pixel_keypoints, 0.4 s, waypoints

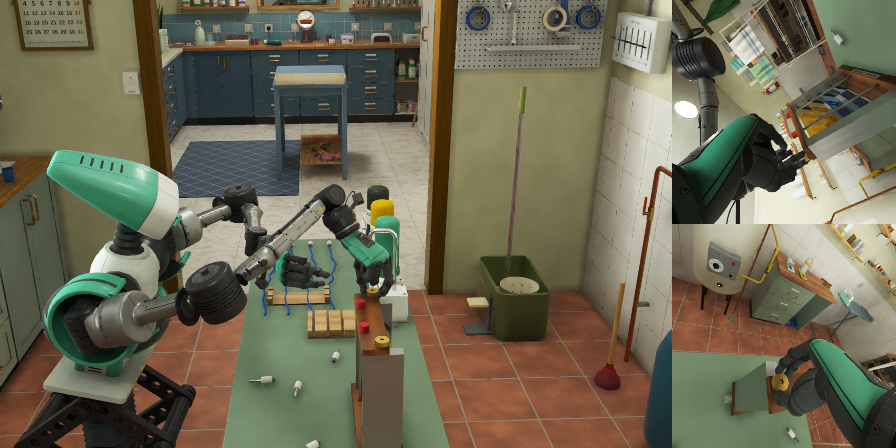R 82 143 1564, 0 93 37, 86 18 -47, 21, tips 9 27 124, 24 62 125, 5 65 125, -10 43 56, -22 42 51. L -33 126 1623, 97 16 -18, 22 -35 91, 15, tips 14 -26 124, 15 -69 125, 6 -43 74, -10 -40 66, -21 -39 60. Base. Camera 984, -1 -93 -37

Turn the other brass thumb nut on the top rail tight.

R537520499525592499547598499t502493500i499508500m500507500r500498503l500499501 L435567499486577497483584501t500499500i500500500m500500500r500499500l500500500 B500500500
